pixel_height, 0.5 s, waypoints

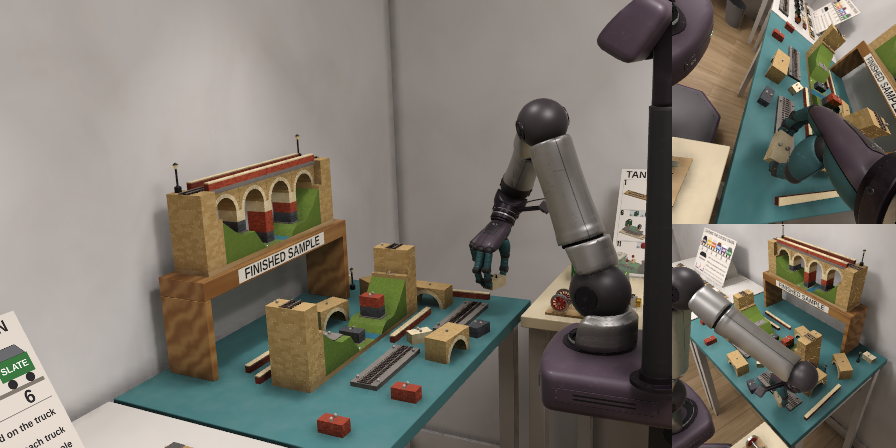R 341 559 1723, 0 100 0, -75 0 -66, 45, tips 15 15 124, 24 76 125, 6 76 125, -10 41 57, -21 40 52. Camera 643, -1 23 97, 100 6 0

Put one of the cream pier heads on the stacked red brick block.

R463274114500547500485t501515497i500492499m500493498r500503498l500500500
